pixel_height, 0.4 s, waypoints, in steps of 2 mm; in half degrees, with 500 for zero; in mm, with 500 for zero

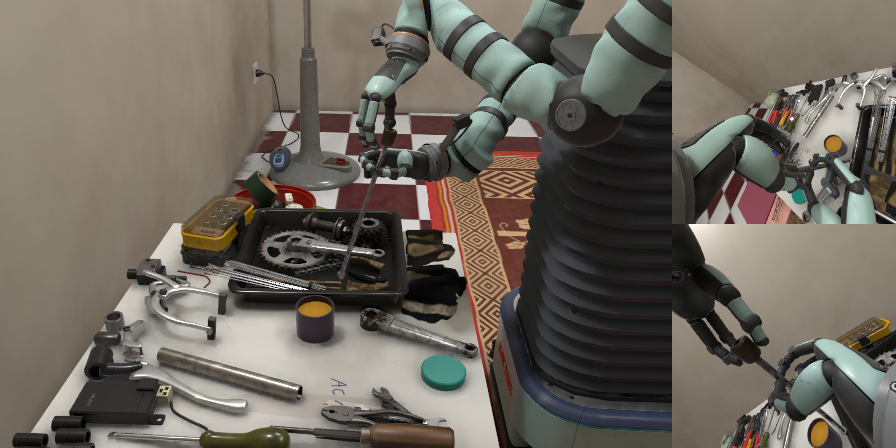R 57 364 855, -44 0 -90, -90 0 44, 0, tips 16 31 89, 20 45 93, 5 38 53. L 63 304 862, 0 100 0, 57 0 82, 38, tips 13 -14 105, 18 -65 105, 4 -64 105. Camera 969, 0 46 89, 100 0 0

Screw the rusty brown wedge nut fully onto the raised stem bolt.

R373174302500500500501t502508496i498490493 L378135332500500500491t500495500i500505500m500505500
